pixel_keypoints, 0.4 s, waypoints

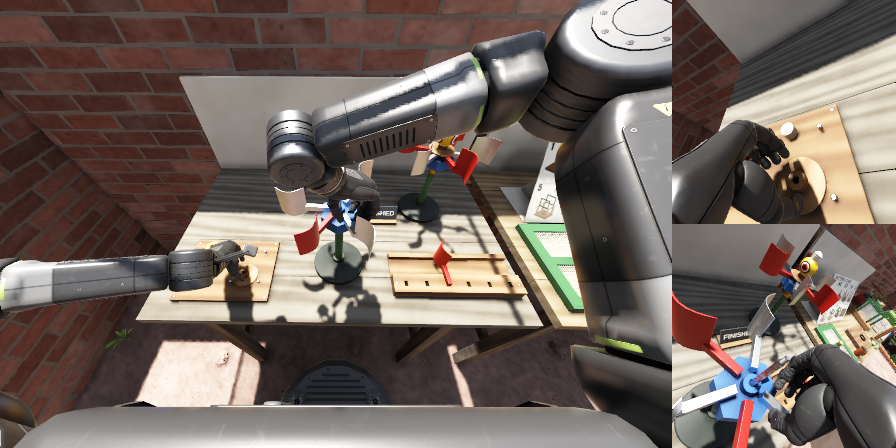R 27 -23 476, 0 64 77, 83 -43 36, 22, tips 15 27 124, 23 64 125, 4 63 125, -13 62 121, -26 62 109. L -269 123 630, 8 62 78, 33 72 -61, 46, tips 15 -16 124, 21 -77 125, 4 -77 126, -12 -78 122, -28 -80 109. Base. Head 0 50. Camera 616, 0 -64 -77

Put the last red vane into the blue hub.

R532359360515461372531439404t500494500i498507501m500508500r500509500l498512501 L383529500405579500403549500t500500500i500500500m499500499r500500500 B500500500
